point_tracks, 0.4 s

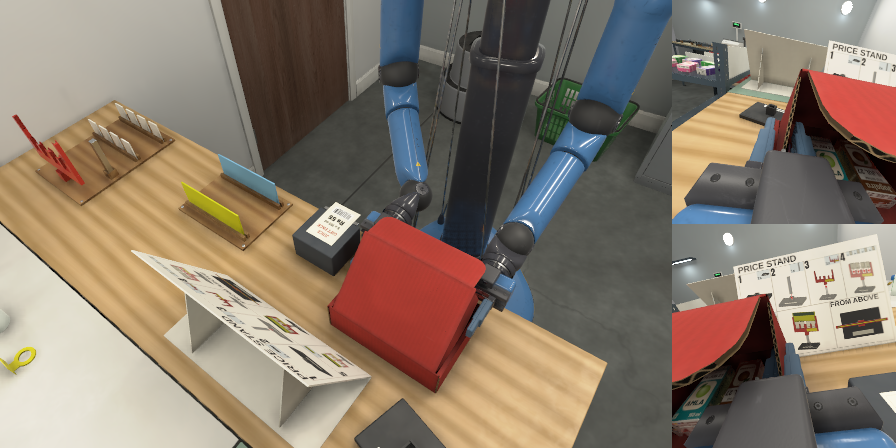R 48 84 959, -60 67 -44, -79 -42 44, 7. L 233 184 859, -60 67 -44, -79 -42 44, 27. Base. Camera 905, -7 -65 -76
0: (389.8, 224.9, 1.012)
1: (363.4, 266.8, 0.953)
2: (352.8, 260.8, 0.965)
10: (490.5, 275.7, 0.911)
11: (449.9, 316.1, 0.869)
12: (472.9, 329.1, 0.848)
base: (0.000, 0.000, 0.000)

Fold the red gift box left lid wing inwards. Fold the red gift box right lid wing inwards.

0: (389.9, 225.1, 1.013)
1: (363.6, 267.4, 0.955)
2: (352.8, 261.3, 0.967)
10: (491.0, 276.4, 0.910)
11: (450.3, 317.0, 0.868)
12: (473.3, 330.1, 0.848)
